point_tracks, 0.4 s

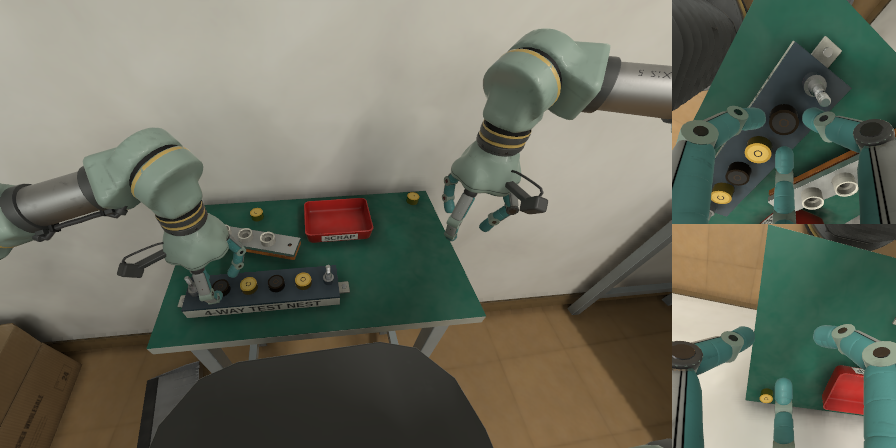R 221 -5 508, -1 69 72, -98 -16 14, 59, tips 0 -37 147, 33 19 147, -32 18 146. L -210 99 516, -1 69 72, -95 -23 21, 39, tips 0 28 147, 23 -14 147, -24 -13 147. Base. Camera 503, 0 -69 -72
0: (488.7, 161.8, 0.421)
1: (485.8, 223.5, 0.502)
2: (438.4, 216.3, 0.514)
3: (0.000, -0.037, 0.147)
4: (0.033, 0.019, 0.147)
5: (-0.032, 0.018, 0.146)
10: (192.5, 234.0, 0.429)
11: (201.9, 274.5, 0.522)
12: (230.6, 283.7, 0.510)
13: (0.000, 0.028, 0.147)
14: (0.023, -0.014, 0.147)
15: (-0.024, -0.013, 0.147)
base: (0.000, 0.000, 0.000)

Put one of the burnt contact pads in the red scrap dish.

0: (505.1, 171.1, 0.428)
1: (500.0, 230.5, 0.509)
2: (452.9, 223.4, 0.521)
3: (0.000, -0.038, 0.147)
10: (197.0, 242.1, 0.441)
11: (205.4, 280.2, 0.535)
12: (233.8, 289.4, 0.522)
14: (0.024, -0.014, 0.147)
